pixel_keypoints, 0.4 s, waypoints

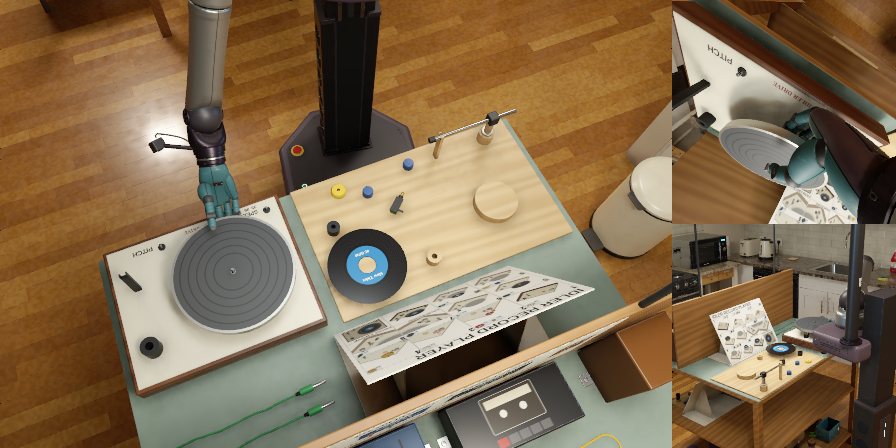R -251 13 1137, 19 90 -39, -6 41 91, 50, tips 15 18 124, 21 80 125, 4 87 125, -13 78 122, -27 80 109. Base. Camera 1161, 0 -42 -91

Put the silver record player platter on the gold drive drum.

R370395513372457514377480518t500500500i500497500m500501500r500499500l500500499 B500500500
